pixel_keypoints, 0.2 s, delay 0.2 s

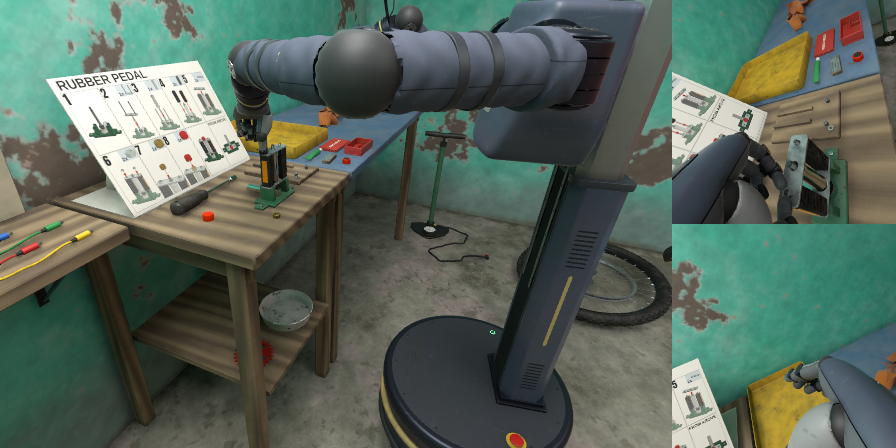R -9 -475 1086, -76 65 -5, -48 -49 73, 96, tips 15 -12 123, 21 106 124, 4 106 125, -13 107 122, -28 104 102. L -158 -152 845, -3 88 48, 20 47 -86, 1, tips 17 -34 106, 19 -56 108, 6 -44 64, -10 -42 58, -22 -41 52. Base. Camera 1190, 3 -88 -48

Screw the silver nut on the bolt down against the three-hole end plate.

R528207500 L424310498430397498424392497t500502500i499496500m500500502r500501501l500500500 B500500500
